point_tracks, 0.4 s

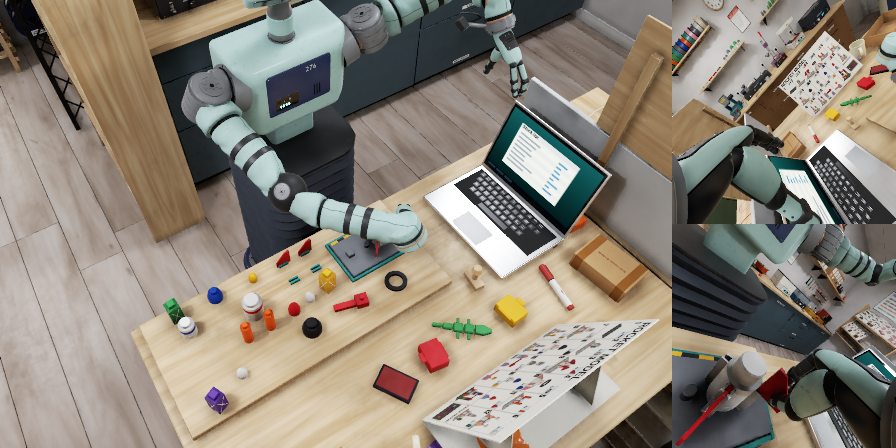R 162 9 1436, -1 45 89, 21 -87 44, 0, tips 14 34 103, 18 43 106, 1 42 105. L 383 -329 1301, 2 60 80, -56 -66 50, 81, tips 13 10 103, 18 -89 104, 3 -90 105. Base. Camera 1254, -2 -60 -80
0: (403.9, 204.1, 1.328)
1: (397.7, 230.0, 1.431)
2: (399.0, 223.1, 1.440)
3: (0.014, 0.034, 0.103)
4: (0.018, 0.043, 0.106)
5: (0.001, 0.042, 0.105)
10: (512.9, 35.7, 1.205)
11: (485.6, 69.3, 1.326)
12: (516.4, 92.3, 1.276)
13: (0.013, 0.010, 0.103)
14: (0.018, -0.089, 0.104)
15: (0.003, -0.090, 0.105)
base: (0.000, 0.000, 0.000)

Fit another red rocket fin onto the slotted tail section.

0: (403.9, 205.0, 1.330)
1: (397.7, 230.8, 1.433)
2: (399.0, 223.9, 1.442)
3: (0.017, 0.065, 0.085)
4: (0.015, 0.019, 0.091)
5: (0.005, 0.032, 0.099)
10: (512.9, 35.7, 1.205)
11: (485.6, 69.3, 1.327)
12: (516.5, 92.3, 1.276)
